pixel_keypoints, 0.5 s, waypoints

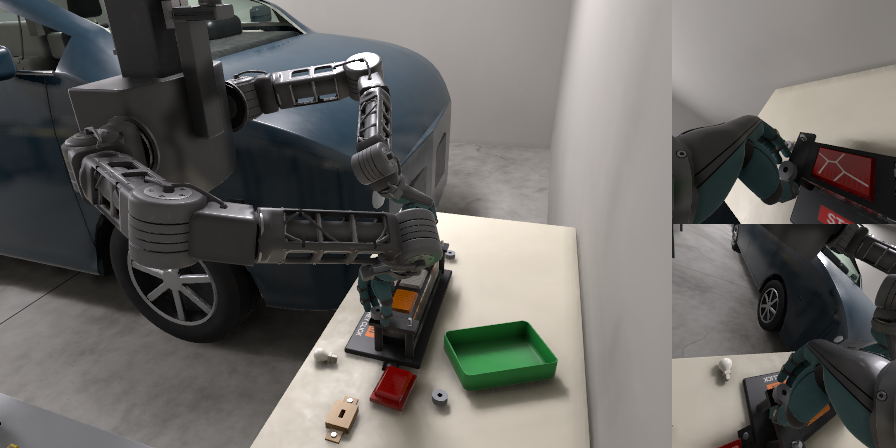R 77 160 901, 7 90 44, -39 -38 84, 35, tips 15 22 124, 24 71 125, 6 72 125, -10 41 61. L 189 26 1147, 5 89 46, -89 25 -38, 36, tips 16 -21 124, 24 -73 126, 6 -71 125, -10 -41 61. Base. Camera 1517, -6 -89 -45

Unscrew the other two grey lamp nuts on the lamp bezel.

R538544499534638505547618494t500500500i500501500m500500500r500500505 L579445500569511520588518480t500499500i500501500m500500500r500500504 B500500500
